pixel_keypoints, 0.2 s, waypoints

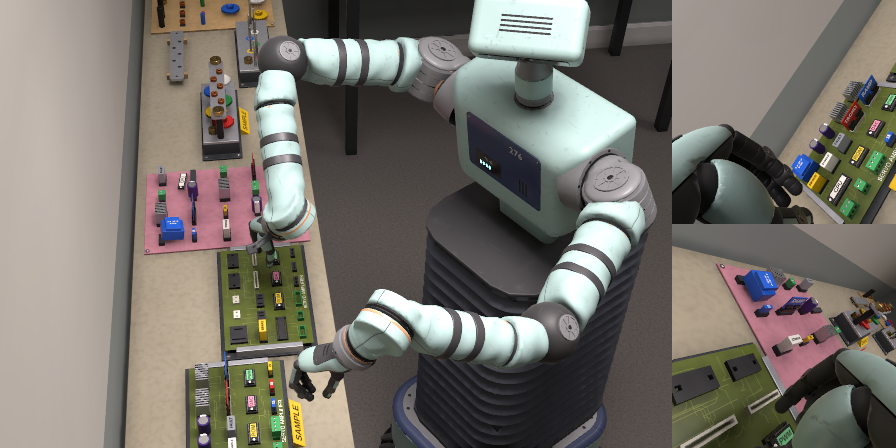R -139 60 1865, 0 75 67, -48 -58 65, 19, tips 12 17 104, 13 61 105, 5 36 62. L -25 244 1423, 0 74 67, 99 9 -10, 10, tips 13 -28 105, 18 -51 105, 4 -51 106. Base. Camera 2160, 0 -74 -67

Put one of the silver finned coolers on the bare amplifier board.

R414449519425527520411510519t500500500i500500500m500500501 L480666500490748501473746500i500500501m500500500 B500500500
